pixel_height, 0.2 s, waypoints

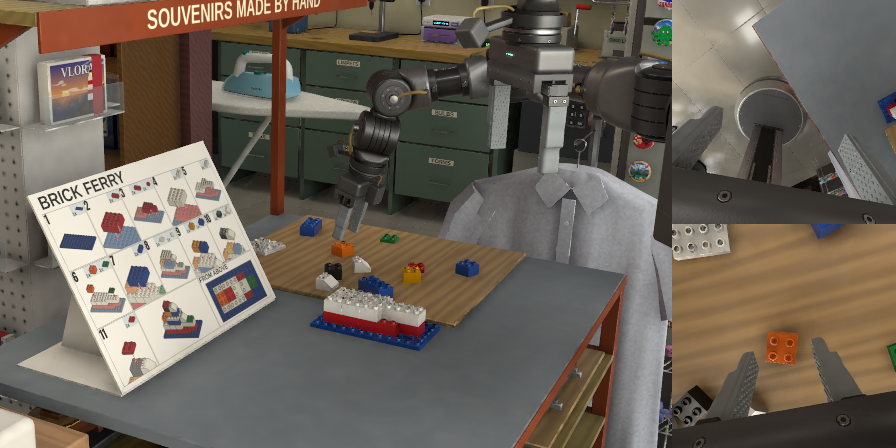R 39 579 1824, -24 96 13, 50 1 87, 51. L 217 241 1077, 0 100 0, -31 0 95, 110. Base. Camera 639, 1 30 95, 100 -3 0

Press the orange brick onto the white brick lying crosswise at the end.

R346229060493514488500 L520148397 B500500500
